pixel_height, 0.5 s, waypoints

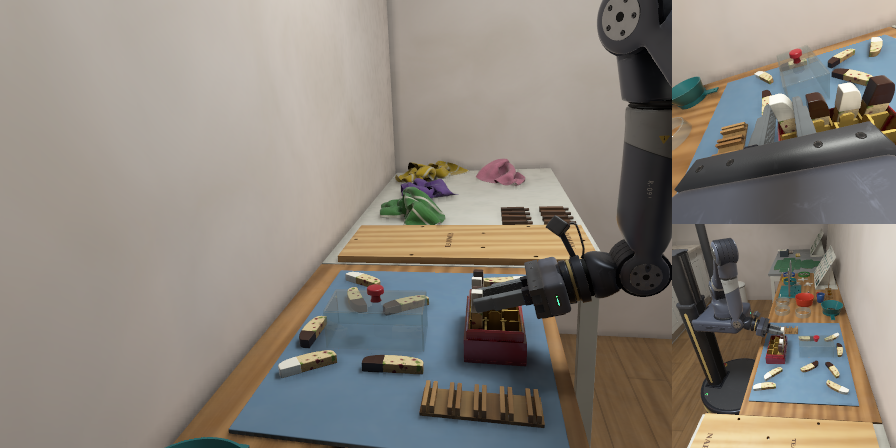R 202 356 757, -93 27 26, 27 -1 96, 26. Base. Camera 463, -2 27 96, 100 8 0

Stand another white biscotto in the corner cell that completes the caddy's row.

R482305095500500500498 B500500500
